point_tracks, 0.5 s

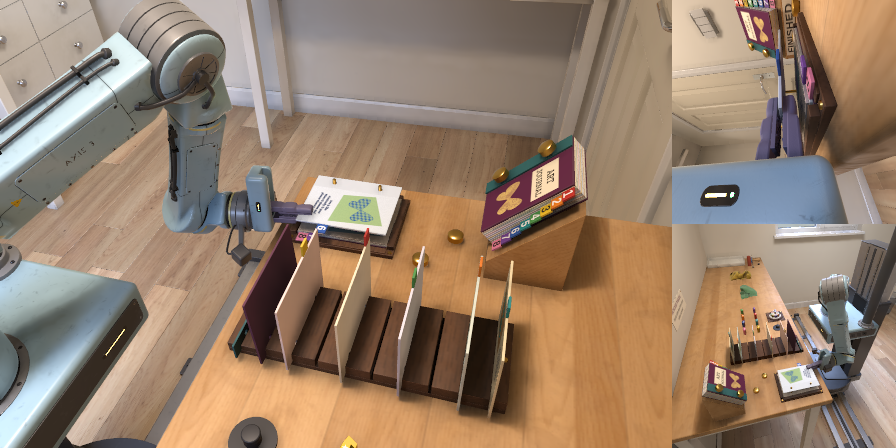R -49 -15 888, 99 6 -14, 4 81 59, 4. Base. Camera 611, -6 -75 -66
0: (233.2, 209.4, 0.905)
1: (304.0, 207.5, 0.881)
2: (305.0, 219.4, 0.895)
base: (0.000, 0.000, 0.000)

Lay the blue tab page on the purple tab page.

0: (231.8, 206.7, 0.901)
1: (303.2, 206.1, 0.880)
2: (304.0, 216.1, 0.892)
